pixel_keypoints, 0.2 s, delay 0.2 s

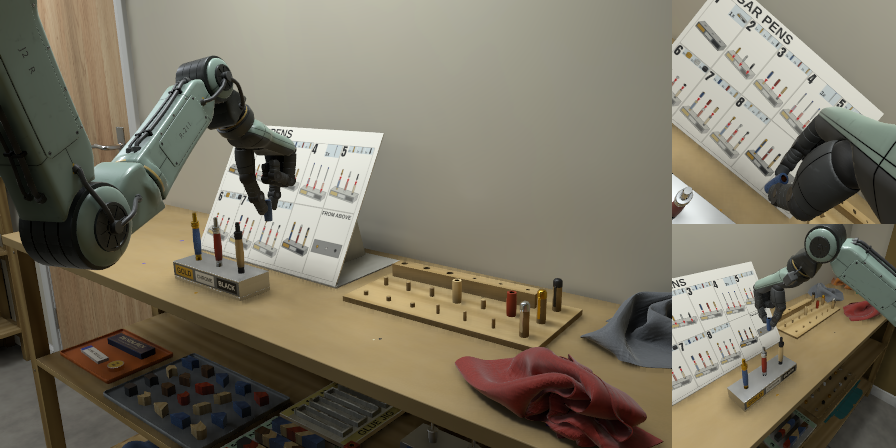R -123 -39 1168, 9 95 30, 61 -29 74, 1, tips 20 41 148, 22 69 150, 8 54 76, -14 52 67. Camera 414, -4 -97 -26

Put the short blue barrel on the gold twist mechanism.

R374348522380446524386442520t503514496i501488496m500500501r500500500
